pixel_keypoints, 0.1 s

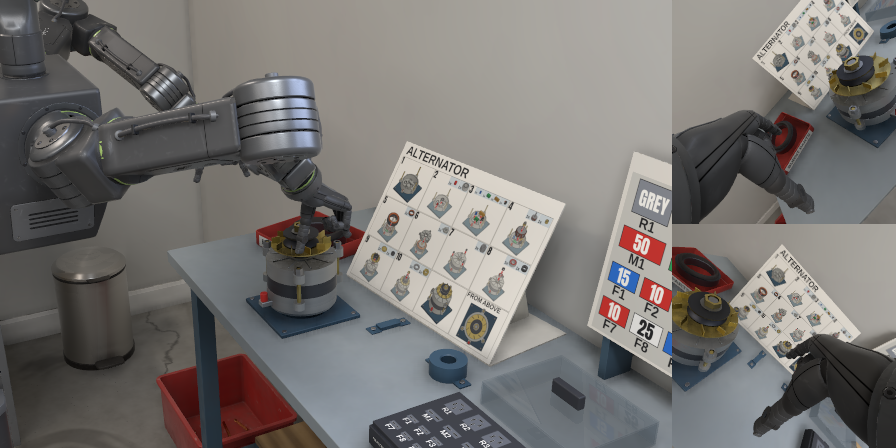R -19 26 1405, 0 92 39, 78 -25 57, 60, tips 13 -10 103, 13 88 104, 6 37 62, -8 33 56, -18 33 50. L -223 -96 1691, 1 92 39, -95 13 -29, 61, tips 12 11 103, 13 -88 104, 5 -37 62, -8 -34 55, -18 -33 50. Base. Camera 795, 0 -92 -39

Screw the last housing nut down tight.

done
